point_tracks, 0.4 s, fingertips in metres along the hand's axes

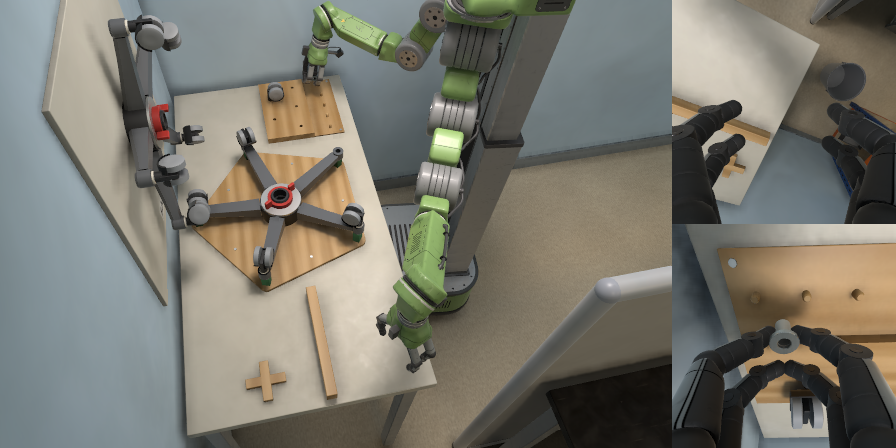R -92 -517 1833, -25 59 77, 20 81 -55, 10, tips 18 -13 146, 18 13 146, -18 6 144, -18 -6 144. L 145 260 1110, -1 57 82, 56 68 -46, 78, tips 18 47 146, 18 -47 147, -18 -47 146, -18 47 147. Base. Camera 1259, 1 -57 -82
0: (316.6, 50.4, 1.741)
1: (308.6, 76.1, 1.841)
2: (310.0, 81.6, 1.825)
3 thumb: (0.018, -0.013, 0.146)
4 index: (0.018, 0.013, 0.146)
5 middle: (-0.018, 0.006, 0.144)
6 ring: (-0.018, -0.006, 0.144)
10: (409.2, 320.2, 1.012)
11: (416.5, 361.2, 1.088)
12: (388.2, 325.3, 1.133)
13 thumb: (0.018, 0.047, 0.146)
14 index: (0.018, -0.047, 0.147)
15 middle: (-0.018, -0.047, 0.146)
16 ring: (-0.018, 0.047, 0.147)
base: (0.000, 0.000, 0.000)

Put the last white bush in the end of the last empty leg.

0: (309.7, 64.1, 1.674)
1: (301.7, 91.3, 1.771)
2: (302.7, 95.1, 1.759)
3 thumb: (0.018, -0.004, 0.142)
4 index: (0.018, 0.001, 0.141)
5 middle: (-0.018, 0.000, 0.141)
6 ring: (-0.018, 0.000, 0.141)
10: (409.1, 320.5, 1.012)
11: (416.4, 361.6, 1.088)
12: (388.1, 325.6, 1.133)
13 thumb: (0.018, 0.048, 0.146)
14 index: (0.018, -0.048, 0.147)
